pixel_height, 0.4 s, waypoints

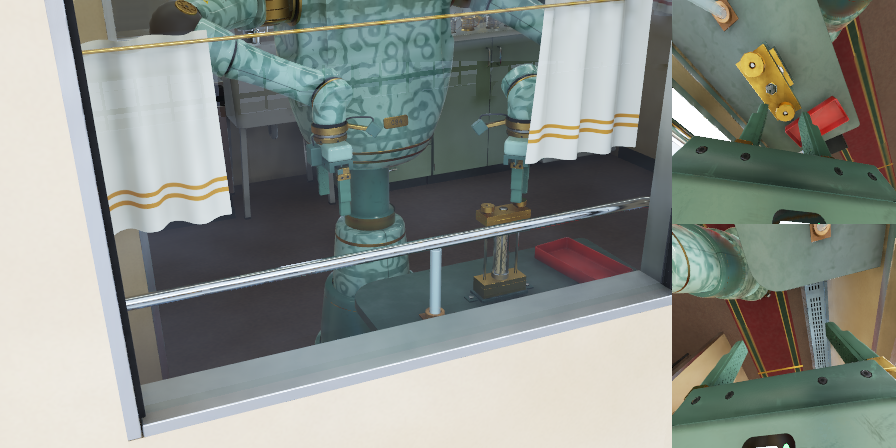R -26 538 1359, 1 100 0, 34 0 -94, 110. L 344 555 1400, 0 100 1, 42 -1 91, 44. Base. Camera 778, -2 40 92, 100 4 0

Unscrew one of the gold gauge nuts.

R333197240 L518197209499516500456 B500500500
